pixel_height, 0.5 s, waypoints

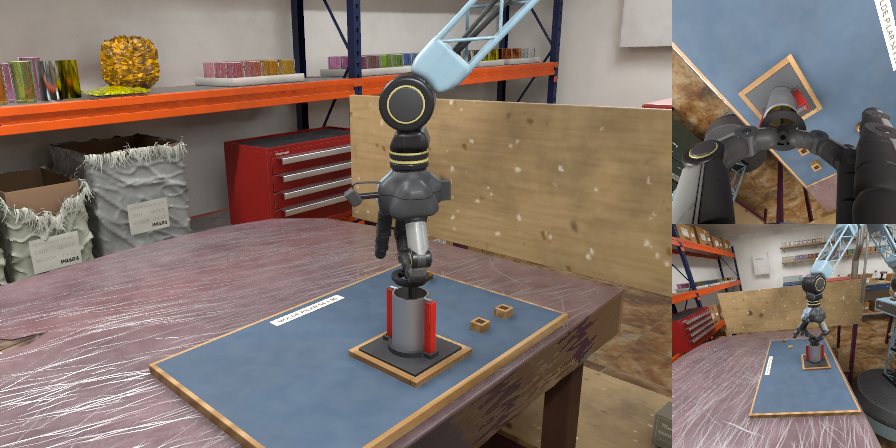R 110 356 903, 2 100 3, -10 -2 99, 10, tips 0 -19 157, 30 108 171, 0 15 159, -30 96 176. Base. Camera 523, -1 29 96, 100 3 0

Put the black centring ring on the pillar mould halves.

R409279154500500500490t500512494i500499500m500479488r500500500 B500500500
